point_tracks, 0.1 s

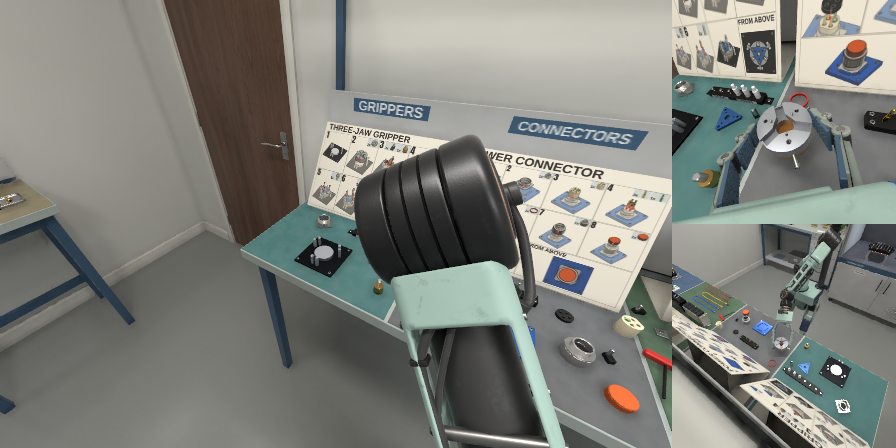R 284 120 729, 5 -1 100, 100 2 -5, 83. Base. Camera 606, 0 -81 -59
0: (452.7, 273.8, 0.609)
1: (416.9, 264.8, 0.731)
2: (453.9, 265.7, 0.726)
base: (0.000, 0.000, 0.000)

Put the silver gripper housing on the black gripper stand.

0: (446.2, 267.7, 0.610)
1: (409.5, 261.1, 0.727)
2: (441.6, 258.9, 0.732)
